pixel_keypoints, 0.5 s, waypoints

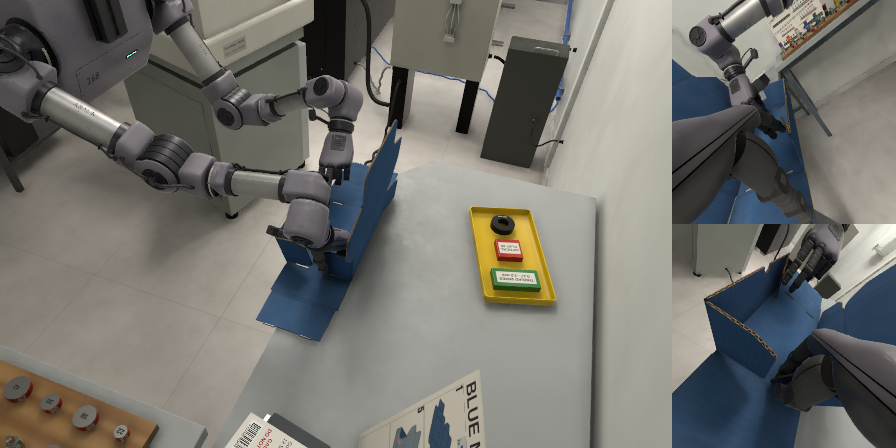R -20 97 1132, 3 81 58, 41 -54 73, 13, tips 16 41 123, 21 53 125, 5 84 126, -14 81 122, -32 66 111. L -19 -93 1293, -4 82 57, 18 -56 81, 96, tips 15 12 123, 26 -106 124, 5 -106 125, -11 -40 66, -27 -38 60. Base. Camera 1695, 1 -70 -71

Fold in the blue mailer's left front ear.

R487502510486572513490563505t503522490i499482492m500510502r500500500l500500500 L515373510517423506504453513t500500500i500501500m500500500r500501500l500500500 B500500500
